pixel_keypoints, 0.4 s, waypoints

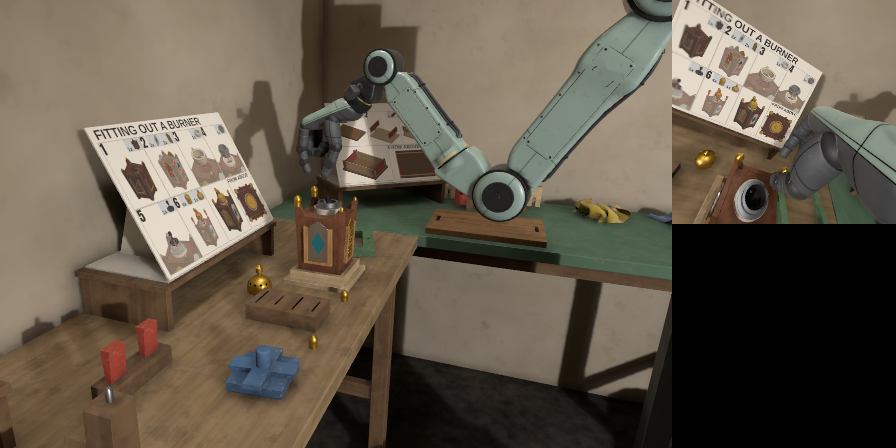R -44 -124 1088, -13 96 26, -84 -24 49, 15, tips 19 32 149, 20 79 150, 8 52 89, -13 49 80. Base. Camera 455, 2 -95 -30

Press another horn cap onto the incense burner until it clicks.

R486359402493447426474442423t500500500i500500500m500500500r500500500 B500500500
